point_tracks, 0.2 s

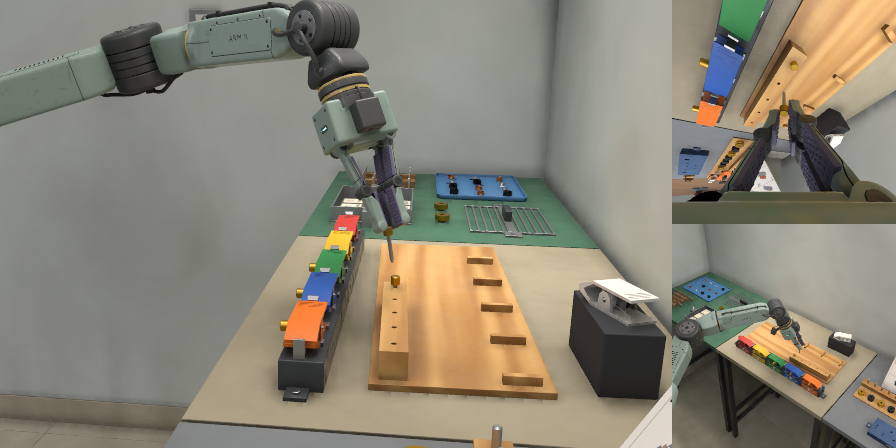R 60 -10 888, 31 95 -10, 87 -24 42, 11. Base. Camera 350, 1 -97 -25
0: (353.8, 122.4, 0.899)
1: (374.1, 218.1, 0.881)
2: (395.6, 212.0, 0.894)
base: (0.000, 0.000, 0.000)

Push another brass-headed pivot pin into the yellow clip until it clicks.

0: (330.8, 112.6, 0.925)
1: (361.6, 201.4, 0.904)
2: (376.2, 195.7, 0.908)
